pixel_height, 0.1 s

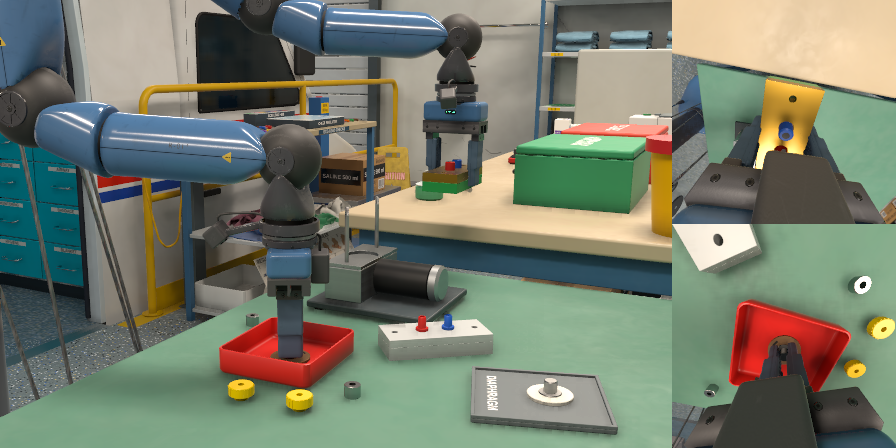R -53 323 863, 0 100 0, 3 0 -100, 12. L 194 176 1249, 0 100 0, 89 0 -46, 58. Base. Camera 347, 0 20 98, 100 0 0

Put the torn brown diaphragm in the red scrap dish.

R289342024500500500515 L452173175500500500489
